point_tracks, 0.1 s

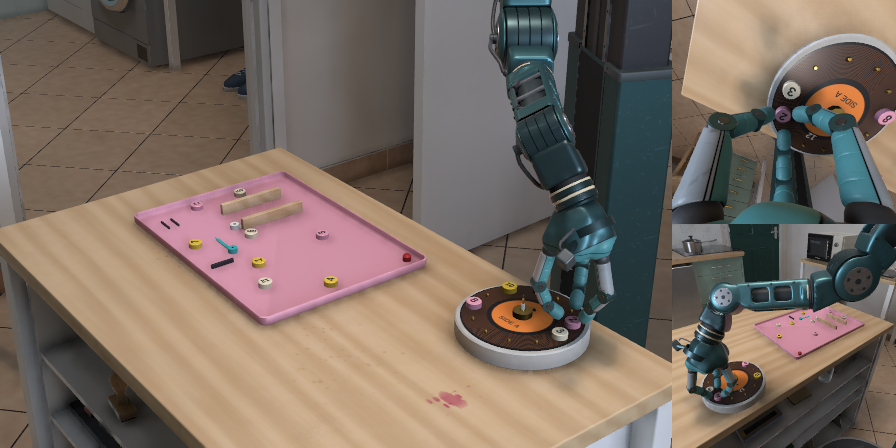R 326 114 1540, 2 89 45, -62 -34 71, 26, tips 0 -21 152, 18 10 152, -19 11 152. Base. Camera 860, -2 -89 -45
0: (578.8, 228.3, 1.487)
1: (584.9, 312.8, 1.524)
2: (559.5, 299.7, 1.557)
3: (0.000, -0.021, 0.152)
4: (0.018, 0.010, 0.152)
5: (-0.019, 0.011, 0.152)
base: (0.000, 0.000, 0.000)

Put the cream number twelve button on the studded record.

0: (561.5, 207.5, 1.483)
1: (570.6, 295.5, 1.514)
2: (540.3, 277.3, 1.560)
3: (0.000, -0.028, 0.152)
4: (0.025, 0.014, 0.152)
5: (-0.025, 0.014, 0.152)
